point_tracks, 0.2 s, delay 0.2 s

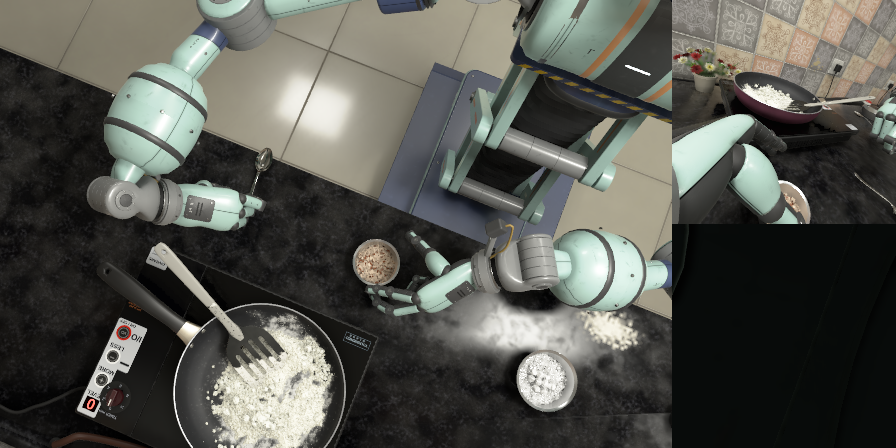R -154 -46 1030, 21 -14 97, 94 30 -16, 10, tips 17 29 106, 17 65 108, 6 44 74, -10 41 66. L 91 66 1014, -65 -34 68, 56 -82 13, 94, tips 15 8 124, 23 -99 126, 6 -102 125, -10 -40 66. Camera 1111, 0 -17 -99
0: (208.9, 202.2, 0.914)
1: (230.3, 191.7, 1.032)
2: (247.5, 197.1, 1.028)
3: (0.017, 0.029, 0.106)
4: (0.017, 0.065, 0.108)
5: (0.006, 0.044, 0.074)
6: (-0.010, 0.041, 0.066)
10: (451.5, 296.4, 0.932)
11: (412.2, 235.2, 1.021)
12: (372.7, 294.9, 1.006)
13: (0.015, 0.008, 0.124)
14: (0.023, -0.099, 0.126)
15: (0.006, -0.102, 0.125)
16: (-0.010, -0.040, 0.066)

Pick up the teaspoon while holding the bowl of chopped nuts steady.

0: (210.9, 199.5, 0.921)
1: (230.9, 194.0, 1.041)
2: (247.9, 199.8, 1.036)
5: (0.006, 0.044, 0.075)
10: (451.6, 296.3, 0.932)
11: (412.2, 235.2, 1.021)
12: (372.8, 294.7, 1.006)
13: (0.015, 0.008, 0.125)
14: (0.024, -0.102, 0.125)
16: (-0.010, -0.039, 0.066)
